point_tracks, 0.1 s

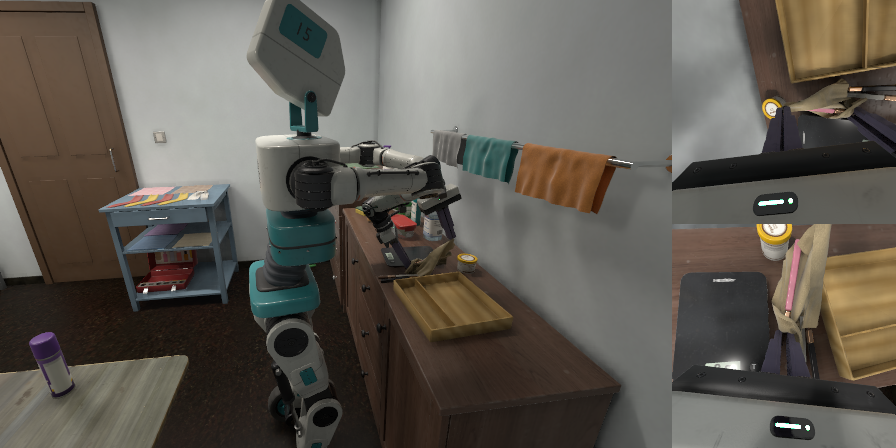R 267 148 1173, 53 82 22, -14 35 -93, 10. L 396 36 1095, 41 83 37, -90 43 3, 2. Base. Camera 588, -2 -94 -35
0: (391.1, 236.9, 1.147)
1: (406.7, 261.2, 1.187)
2: (407.3, 264.9, 1.160)
10: (439.6, 203.9, 1.051)
11: (446.8, 234.9, 1.096)
12: (452.5, 232.2, 1.095)
base: (0.000, 0.000, 0.000)

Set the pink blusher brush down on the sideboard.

0: (387.0, 236.3, 1.146)
1: (402.8, 261.3, 1.182)
2: (403.1, 263.8, 1.164)
10: (440.2, 202.1, 1.048)
11: (447.8, 233.1, 1.093)
12: (453.3, 230.4, 1.092)
